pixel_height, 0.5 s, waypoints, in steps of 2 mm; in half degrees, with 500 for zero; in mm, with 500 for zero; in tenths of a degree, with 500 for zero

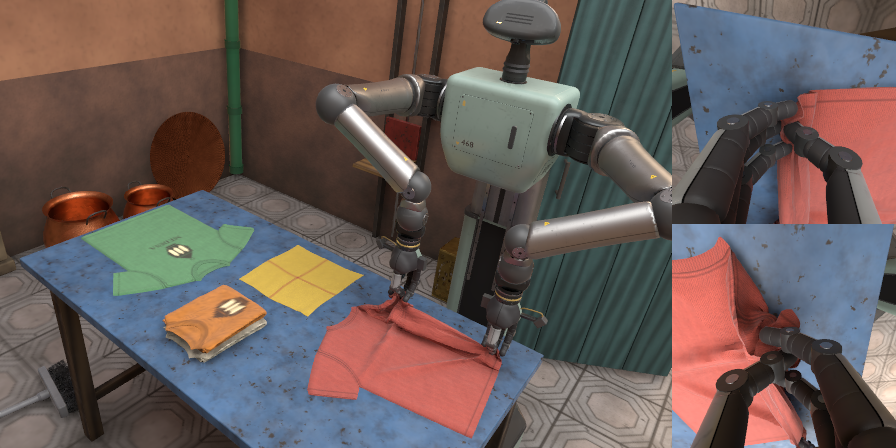R 223 835 1150, 0 100 0, 65 0 76, 0, tips 0 4 140, 23 -12 140, 0 18 150, -23 -12 140. L 438 868 997, 0 100 0, -57 0 -82, 0, tips 0 9 145, 23 3 144, 0 -9 149, -23 3 145. Base. Camera 1716, 3 48 87, 100 -6 0

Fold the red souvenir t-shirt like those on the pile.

R406290431500515500500t500515490i500500500m500475490r500499499 L495344419500500500500t500489495i500499500m500512495r500501500 B500500500
